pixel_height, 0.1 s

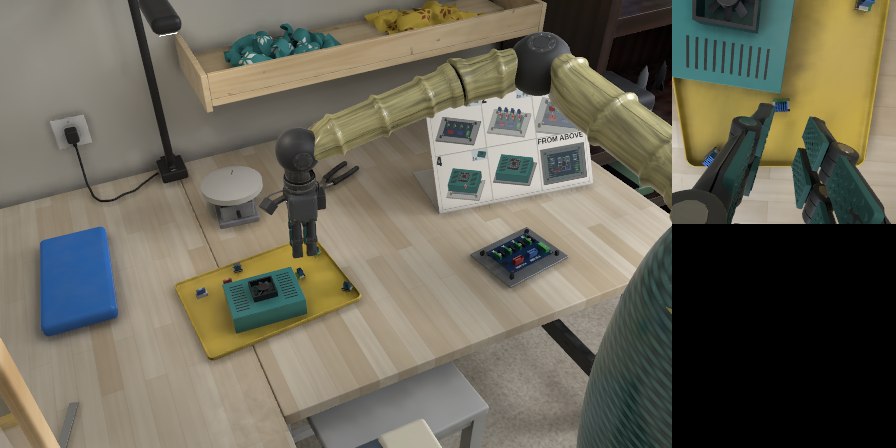R -103 863 1032, -3 100 1, -20 -1 98, 28. Camera 958, -2 62 78, 100 4 0

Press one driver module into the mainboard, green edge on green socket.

R304245087500482498500
